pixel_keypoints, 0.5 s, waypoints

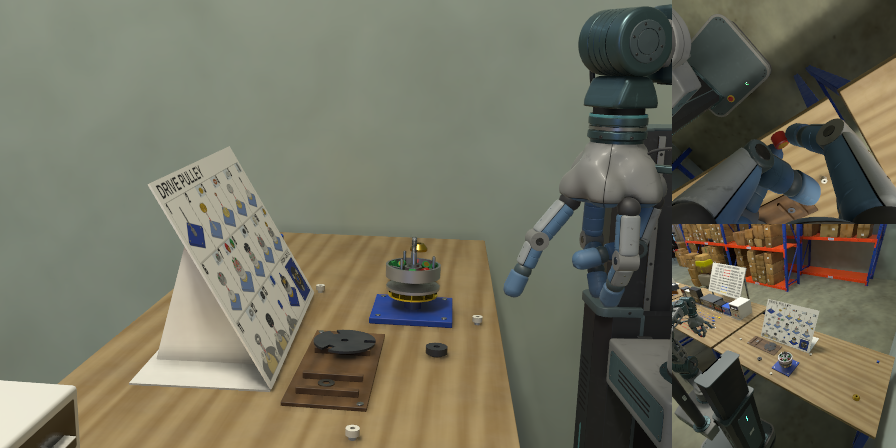R 295 68 869, -1 98 20, -100 0 -5, 53, tips 0 29 121, 15 0 159, 0 100 154, -15 0 159. Base. Camera 473, 1 -98 -21

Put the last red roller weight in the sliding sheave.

R773429500795590500734590500t500500500i494500497m500500500r506500498 B475499562
